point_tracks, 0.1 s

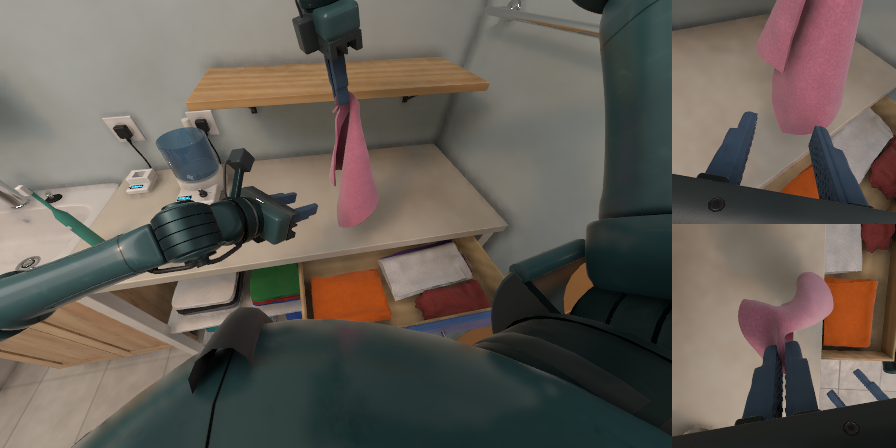R 8 -224 388, 20 54 82, 39 72 -58, 5. L -69 -40 441, 51 -24 83, 81 44 -37, 45. Base. Head -20 49. Camera 1397, 0 -66 -75
0: (323.0, -0.1, 0.290)
1: (337.0, 91.0, 0.395)
2: (342.8, 96.6, 0.381)
10: (249.6, 215.7, 0.342)
11: (312.7, 209.6, 0.428)
12: (287.9, 196.2, 0.453)
base: (0.000, 0.000, 0.000)
head: (-0.350, 0.849)

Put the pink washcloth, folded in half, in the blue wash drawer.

0: (321.8, -0.1, 0.290)
1: (337.1, 91.3, 0.394)
2: (341.5, 97.1, 0.380)
10: (253.9, 212.0, 0.342)
11: (315.6, 205.9, 0.430)
12: (290.4, 192.9, 0.453)
